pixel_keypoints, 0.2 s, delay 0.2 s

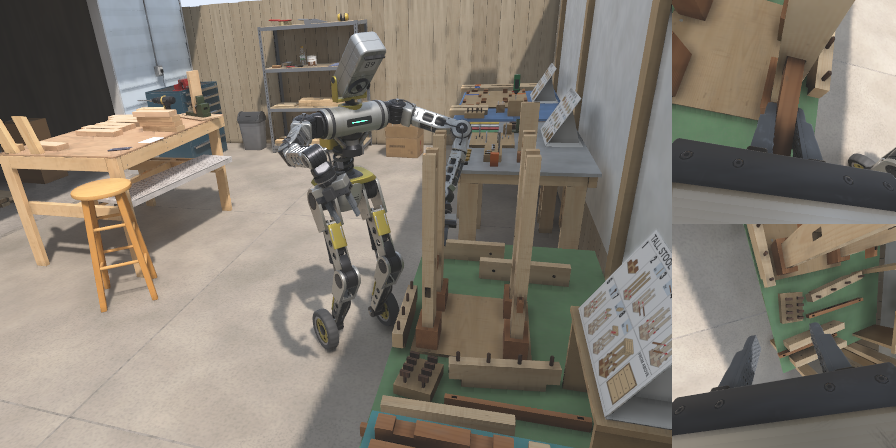R 34 -26 1471, 47 82 33, 85 -31 -42, 59. L 427 77 1950, -15 95 -29, -95 -6 30, 19. Base. Camera 1107, -7 -91 -40

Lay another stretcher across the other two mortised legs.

R492437500499492500521480500 L605485498600527496606527499
